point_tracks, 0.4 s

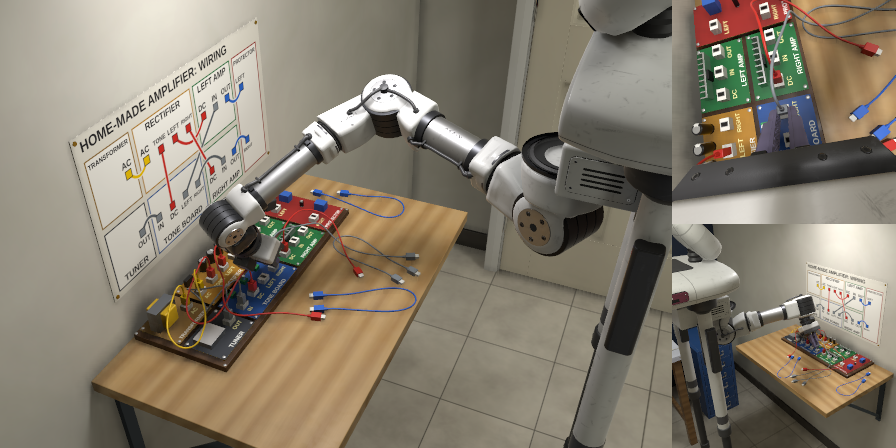R -135 72 1435, 28 33 90, 90 24 -36, 13. Base. Camera 959, -3 -80 -59
0: (245.3, 240.9, 1.326)
1: (261.4, 256.7, 1.441)
2: (275.4, 260.9, 1.429)
base: (0.000, 0.000, 0.000)

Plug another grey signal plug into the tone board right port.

0: (246.1, 246.5, 1.335)
1: (264.7, 263.1, 1.447)
2: (273.2, 265.6, 1.440)
